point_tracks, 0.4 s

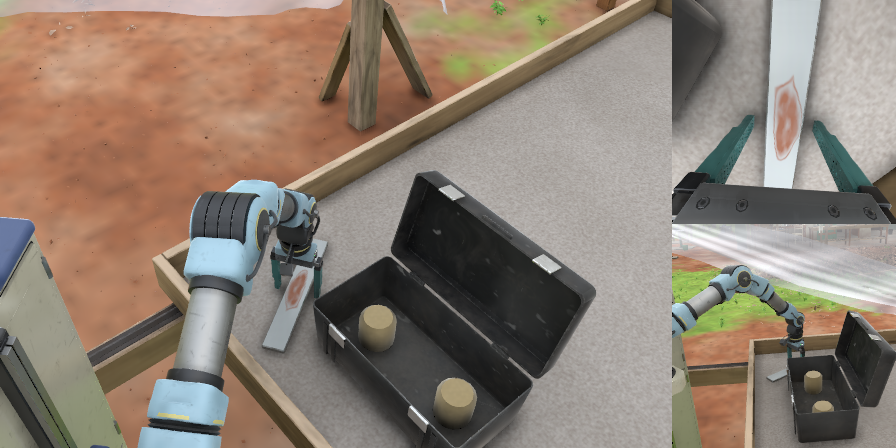R -85 140 1525, -2 70 71, -96 -21 18, 80. Camera 2027, 2 -69 -72
0: (295.3, 250.1, 1.439)
1: (318.1, 291.8, 1.516)
2: (275.2, 281.4, 1.534)

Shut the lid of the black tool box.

0: (297.5, 224.9, 1.383)
1: (323.2, 268.6, 1.459)
2: (277.8, 261.1, 1.475)
